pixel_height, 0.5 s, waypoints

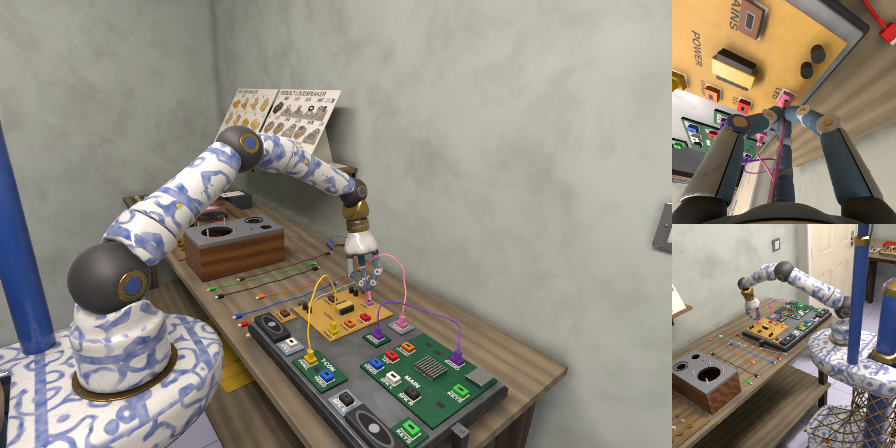R 93 484 906, 17 96 -21, 84 -3 55, 1, tips 0 -9 147, 8 5 147, -6 4 146. Base. Camera 588, 1 33 95, 100 -2 0

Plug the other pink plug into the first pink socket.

R365285100500500500499t500502499i499499499m501499499 B500500500
